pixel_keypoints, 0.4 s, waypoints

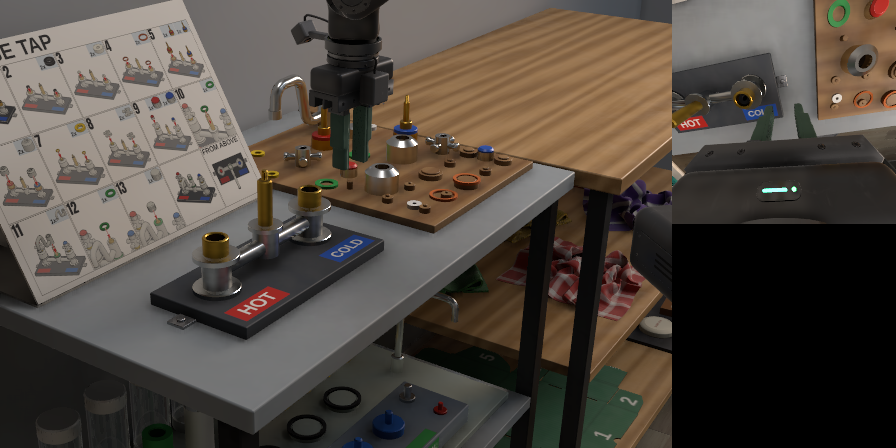R 19 -87 1290, -2 92 40, 64 -30 71, 29. Base. Camera 546, 1 -92 -40

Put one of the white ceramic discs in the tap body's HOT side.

R577282557558418557585405555 B500500500
